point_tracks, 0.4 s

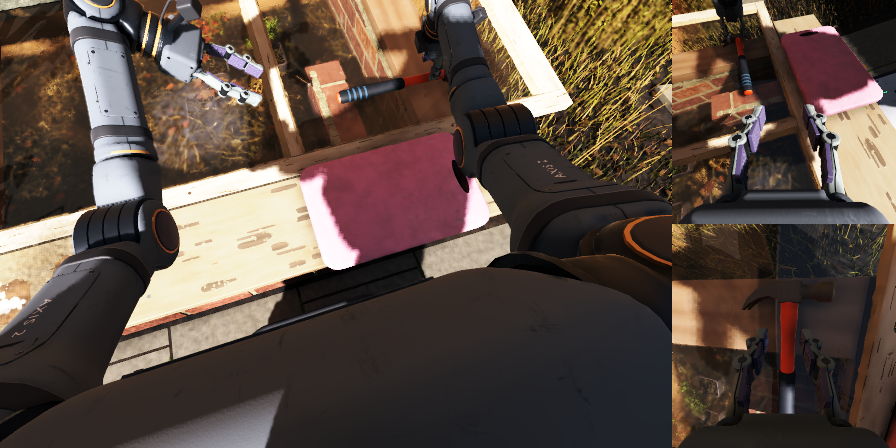R 242 -406 778, 18 3 98, 29 95 -8, 43. L -154 -259 559, 78 15 61, 3 96 -28, 52. Camera 1019, 0 -40 -92
0: (437.1, 33.7, 0.660)
1: (426.0, 52.6, 0.780)
2: (433.8, 75.2, 0.775)
10: (179.5, 48.9, 0.485)
11: (249.9, 98.2, 0.548)
12: (251.7, 65.8, 0.569)

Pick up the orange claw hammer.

0: (431.6, 47.6, 0.692)
1: (421.8, 63.4, 0.812)
2: (429.2, 85.2, 0.808)
10: (179.6, 49.0, 0.486)
11: (250.0, 98.3, 0.549)
12: (251.8, 65.9, 0.569)
